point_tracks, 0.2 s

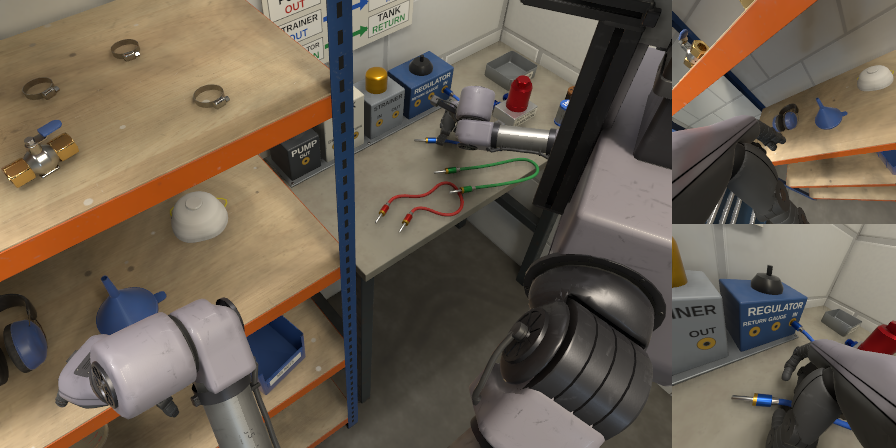R 270 -229 1415, -30 56 77, 36 -68 63, 23, tips 16 20 109, 23 72 110, 5 43 75, -11 40 66, -27 37 59. L -252 203 683, 3 63 78, 89 34 -31, 96, tips 15 12 123, 26 -105 124, 5 -106 125, -16 -106 122, -40 -102 103. Base. Camera 996, -4 -63 -78
0: (462.7, 99.7, 1.322)
1: (438.2, 138.7, 1.402)
2: (442.2, 129.1, 1.429)
3: (0.016, 0.020, 0.109)
4: (0.023, 0.072, 0.110)
5: (0.005, 0.043, 0.075)
6: (-0.011, 0.040, 0.066)
7: (-0.027, 0.037, 0.059)
10: (95.3, 341.9, 0.589)
11: (168.5, 407.3, 0.664)
12: (96.2, 366.9, 0.701)
13: (0.015, 0.012, 0.123)
14: (0.026, -0.105, 0.124)
15: (0.005, -0.106, 0.125)
16: (-0.016, -0.106, 0.122)
17: (-0.040, -0.102, 0.103)
base: (0.000, 0.000, 0.000)

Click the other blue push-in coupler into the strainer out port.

0: (462.4, 100.4, 1.325)
1: (437.9, 139.1, 1.405)
2: (441.8, 129.8, 1.431)
3: (0.016, 0.022, 0.109)
4: (0.023, 0.070, 0.110)
6: (-0.011, 0.040, 0.067)
7: (-0.027, 0.037, 0.060)
